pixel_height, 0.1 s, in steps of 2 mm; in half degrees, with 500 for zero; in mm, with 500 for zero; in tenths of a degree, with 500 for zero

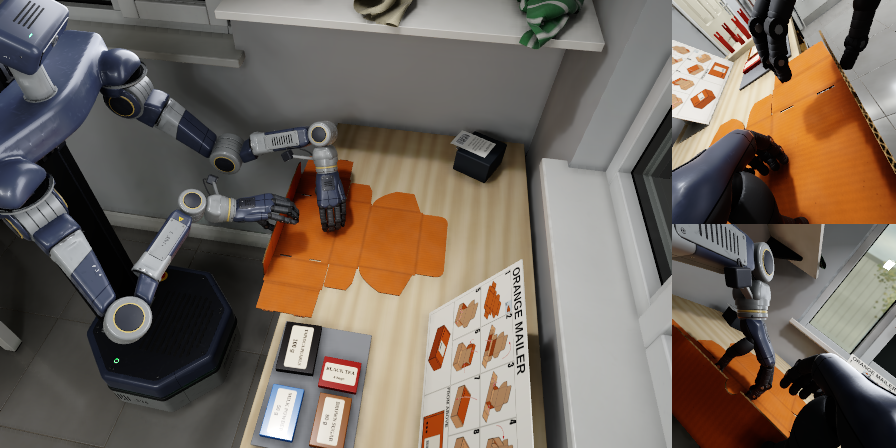R -153 982 849, 57 82 8, 81 -58 11, 63, tips 14 8 125, 21 85 125, 3 85 125, -12 86 122, -28 90 109. L -43 1055 919, 2 100 0, -13 0 99, 63, tips 16 -7 125, 22 -85 125, 5 -85 125, -12 -86 122, -28 -88 110. Base. Camera 1872, -1 76 65, 100 1 0

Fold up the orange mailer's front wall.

R269219450499506505501t499499500i500500500r500500500l500500500 L324219401500501502485t500487499i499507500m500504500r500499500l500499499 B500500500
